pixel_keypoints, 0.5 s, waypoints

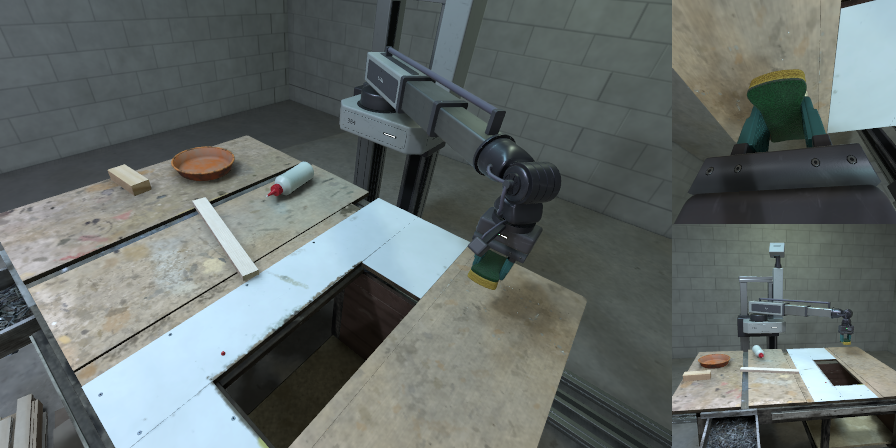R 306 79 662, -6 80 60, -75 -44 50, 39. Camera 552, 6 -80 -60

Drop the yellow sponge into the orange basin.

R628457564624538563599522550
